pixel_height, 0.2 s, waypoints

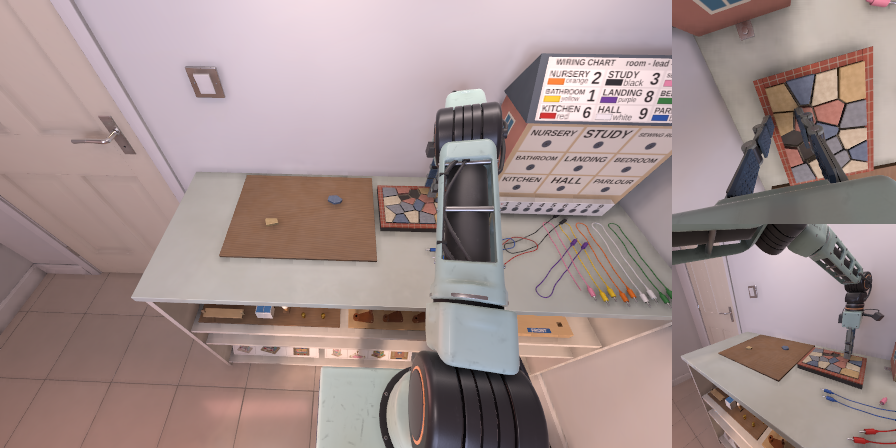R 317 653 680, -1 100 0, -3 0 -100, 40. Base. Camera 707, 0 78 62, 100 0 0

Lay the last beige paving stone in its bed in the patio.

R430184059 B500501500
